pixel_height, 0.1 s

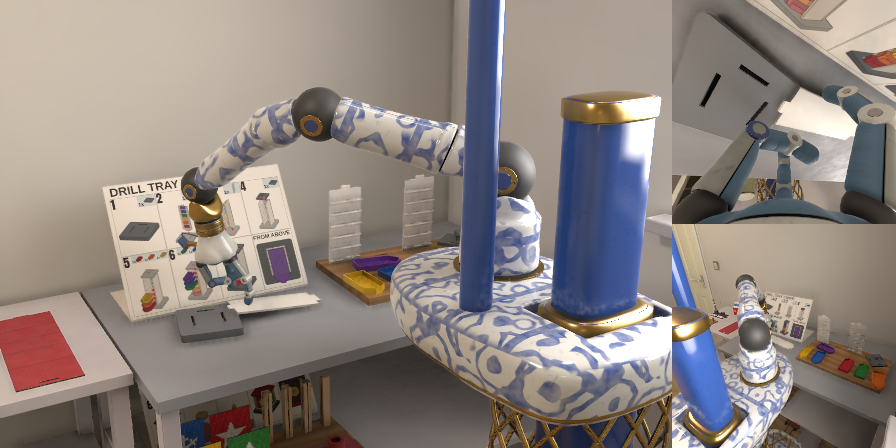R -242 636 1562, 15 98 9, 88 -18 44, 77, tips 0 28 102, 48 28 146, -49 28 147. Base. Camera 688, 0 29 96, 100 2 0

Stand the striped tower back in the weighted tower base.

R226295050500500500501t500500500i500500500m501500500 B500500500
